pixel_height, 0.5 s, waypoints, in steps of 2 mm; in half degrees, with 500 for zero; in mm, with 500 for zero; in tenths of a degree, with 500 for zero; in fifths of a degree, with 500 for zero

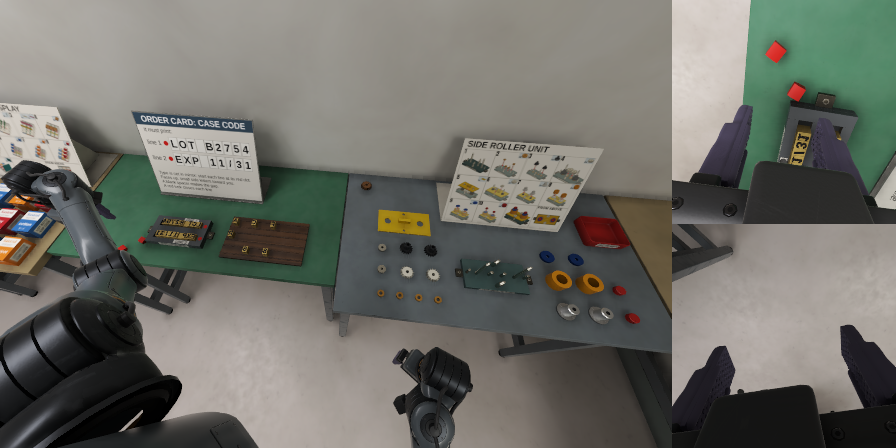R 198 745 6, 0 100 0, 74 0 -67, 94. L -722 657 401, 1 100 0, 12 0 99, 54. Base. Head 42 59. Camera 1666, 0 85 52, 100 0 0

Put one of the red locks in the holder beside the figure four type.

R415374461500500499500 L104224503500500500480 B500500500 E499500
